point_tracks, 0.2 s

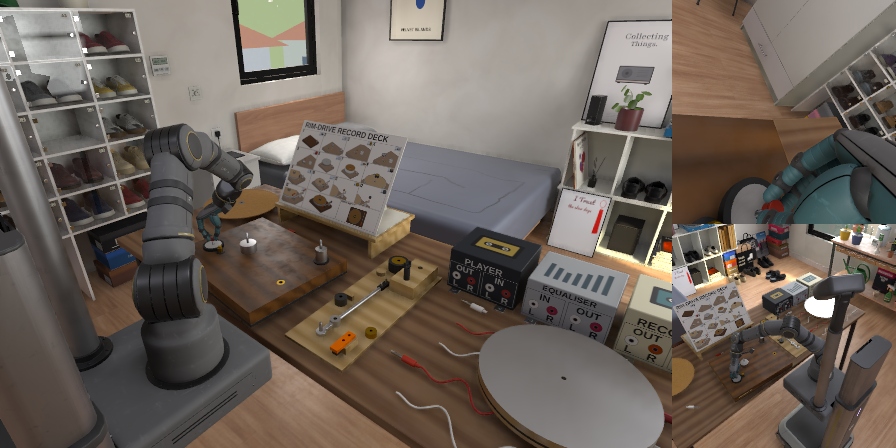R -359 38 1170, 4 89 45, -98 -5 19, 6, tips 13 29 104, 18 47 105, 4 49 105. Base. Camera 1417, -2 -90 -44
0: (203.0, 197.9, 1.116)
1: (215.1, 236.3, 1.168)
2: (206.9, 235.8, 1.173)
3: (0.013, 0.029, 0.104)
4: (0.018, 0.047, 0.105)
5: (0.004, 0.049, 0.105)
base: (0.000, 0.000, 0.000)

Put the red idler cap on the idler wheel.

0: (201.5, 199.8, 1.115)
1: (213.9, 237.6, 1.169)
2: (207.6, 237.4, 1.173)
3: (0.014, 0.039, 0.101)
4: (0.017, 0.043, 0.104)
5: (0.003, 0.044, 0.103)
base: (0.000, 0.000, -0.001)
